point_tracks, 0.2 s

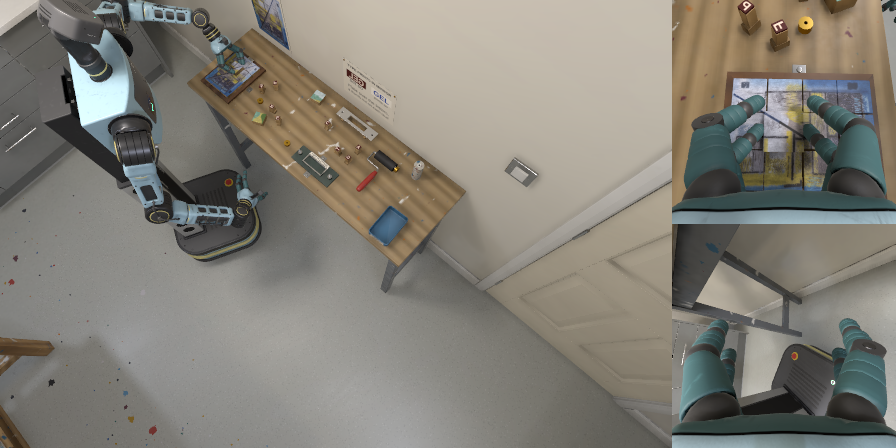R -361 -165 1800, 7 -63 78, 59 66 47, 112, tips 19 -66 131, 19 66 131, -19 66 131, -19 -66 131. L -425 -673 1778, 50 65 58, -68 71 -20, 43, tips 19 31 131, 19 -28 130, -19 -30 132, -19 29 132. Base. Camera 2324, -5 -32 -95
0: (244.7, 201.0, 1.707)
1: (240.9, 173.9, 1.769)
2: (261.7, 195.2, 1.831)
3: (0.019, -0.066, 0.131)
4: (0.019, 0.066, 0.131)
5: (-0.019, 0.066, 0.131)
6: (-0.019, -0.066, 0.131)
10: (216.7, 39.9, 1.709)
11: (230.0, 69.8, 1.772)
12: (240.7, 60.6, 1.785)
13: (0.019, 0.031, 0.131)
14: (0.019, -0.028, 0.130)
15: (-0.019, -0.030, 0.132)
16: (-0.019, 0.029, 0.132)
base: (0.000, 0.000, 0.000)

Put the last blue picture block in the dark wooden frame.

10: (216.8, 40.3, 1.711)
11: (230.1, 70.1, 1.773)
12: (240.8, 60.9, 1.786)
14: (0.019, -0.027, 0.130)
15: (-0.019, -0.016, 0.129)
16: (-0.019, 0.016, 0.128)
